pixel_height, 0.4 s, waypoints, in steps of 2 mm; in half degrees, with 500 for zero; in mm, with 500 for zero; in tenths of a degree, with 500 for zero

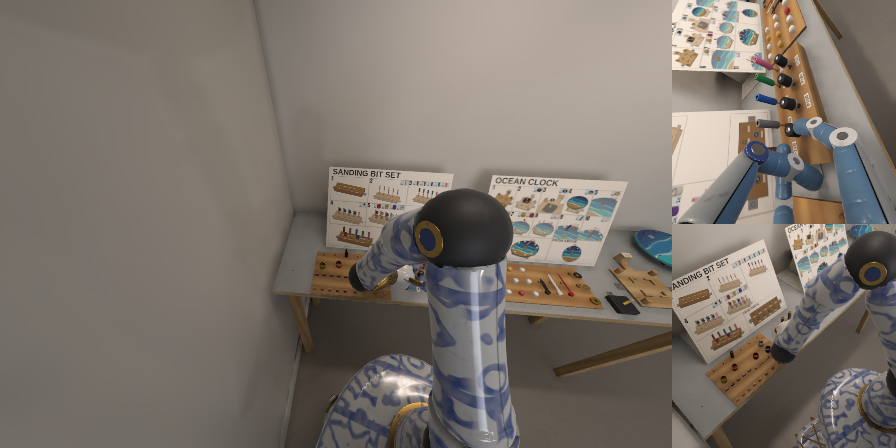R 262 614 380, 77 51 37, -47 86 -20, 31, tips 0 29 103, 19 10 147, -19 10 147. Base. Camera 1541, 0 72 69, 100 0 0

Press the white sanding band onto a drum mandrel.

R418269471500500500500t500500499i501500500m499500500 B500500500
